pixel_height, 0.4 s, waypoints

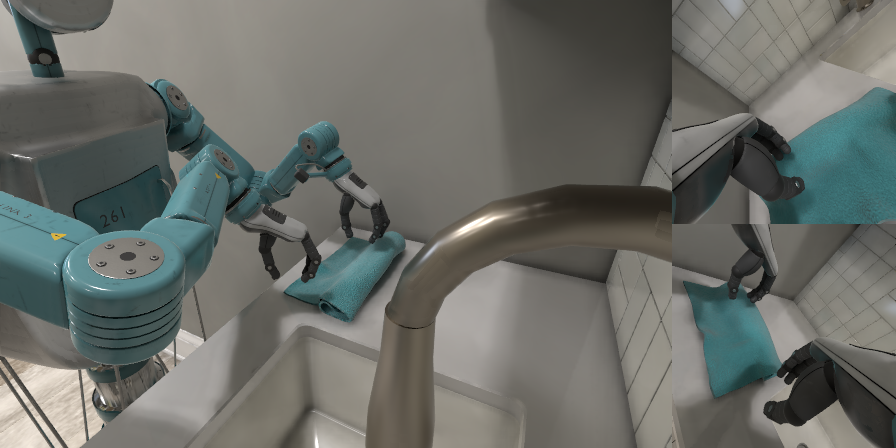R -87 369 569, 4 100 0, 100 -4 -3, 38, tips 15 20 124, 21 73 126, 4 73 126. L 51 378 732, -1 100 0, -93 -1 38, 38, tips 15 -20 124, 21 -73 125, 4 -73 125. Base. Camera 460, -1 43 90, 100 1 0

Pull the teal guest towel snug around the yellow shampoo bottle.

R275291101500500497499t500499500i500501500m500501500 L367245076500514500501t500500500i500500500m500499500 B500500500
